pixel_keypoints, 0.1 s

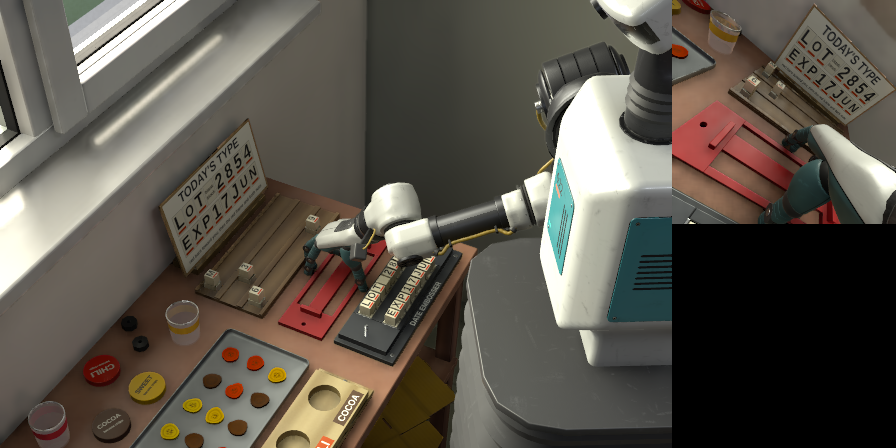R 1 94 1784, 0 74 67, -88 -31 35, 92, tips 15 -7 125, 24 101 126, 5 100 125, -10 40 66, -21 39 60. Base. Camera 1275, -1 -74 -67

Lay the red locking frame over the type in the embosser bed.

R499505502529594501472563502t500500500i501500500m501502501r500500500l500500500
